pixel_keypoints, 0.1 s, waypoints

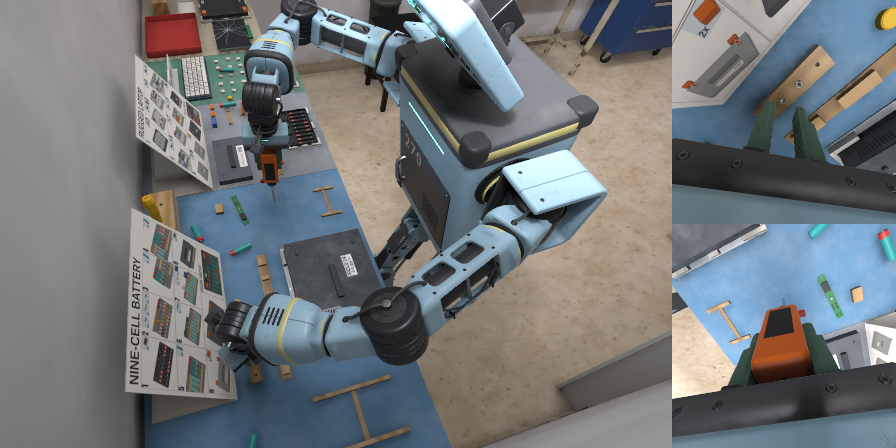R -180 -162 1029, -5 58 81, -99 8 -11, 42. L -198 315 904, -5 58 81, 68 -58 45, 22. Base. Camera 988, 5 -59 -81

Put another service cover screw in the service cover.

R428356499442407499423409500 L409672504423689503409707503 B500500499
